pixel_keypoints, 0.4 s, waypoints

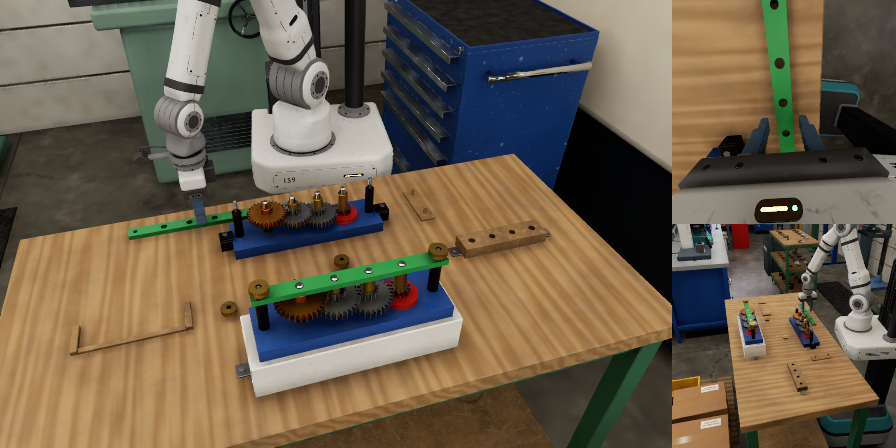R -287 -26 1133, 1 77 63, -28 -61 75, 42. Base. Camera 724, -1 -78 -63

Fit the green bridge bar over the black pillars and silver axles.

R356419512367494525366485498 B500500500
